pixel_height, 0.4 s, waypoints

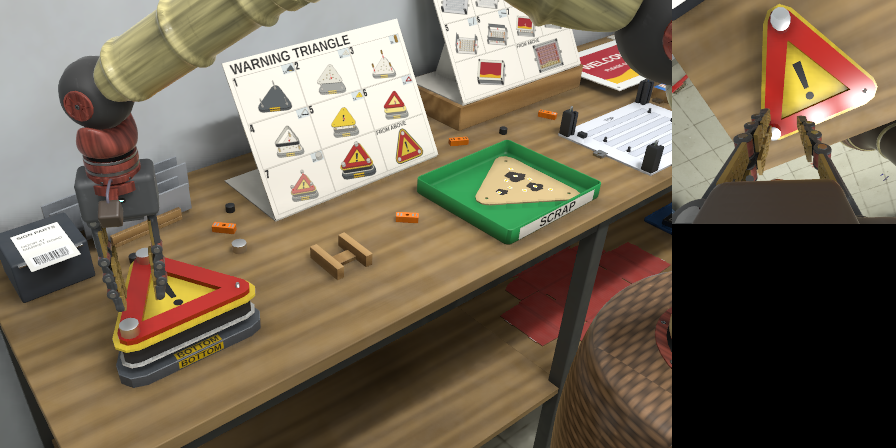R -272 582 728, 0 100 -1, 97 0 23, 38. Base. Camera 709, -1 55 83, 100 1 0

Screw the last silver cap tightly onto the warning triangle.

R191228126500461500500 B500500500
